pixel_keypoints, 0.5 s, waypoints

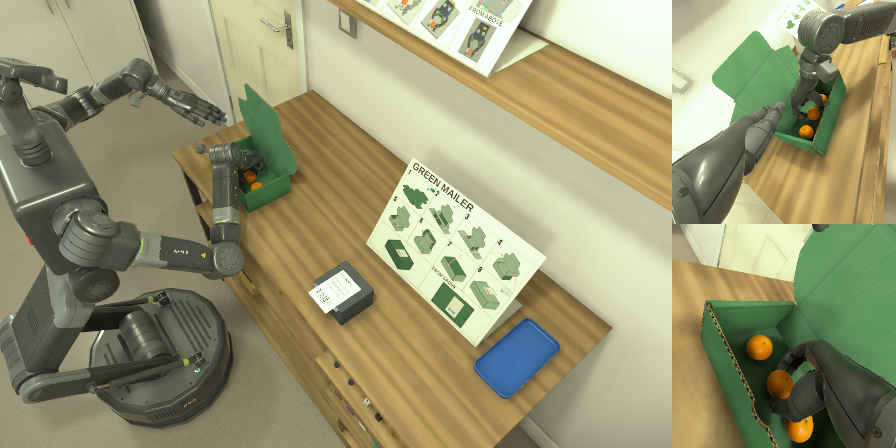R -286 -158 1531, 2 61 79, 38 -74 56, 37, tips 15 19 124, 24 71 125, 6 71 125, -10 43 56, -22 41 51. L -455 -308 1487, 14 63 76, -99 1 16, 29, tips 55 -104 75, 26 -143 97, 4 -154 102, -18 -145 97, -39 -120 89. Base. Camera 1932, 0 -63 -78

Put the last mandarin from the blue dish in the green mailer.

R403368463405421463415401467t500493500i500508500m500508500r500499502l500500500 L344309499350356500366355499t500500500i500500500m500500500r500501501l500498497 B500500500
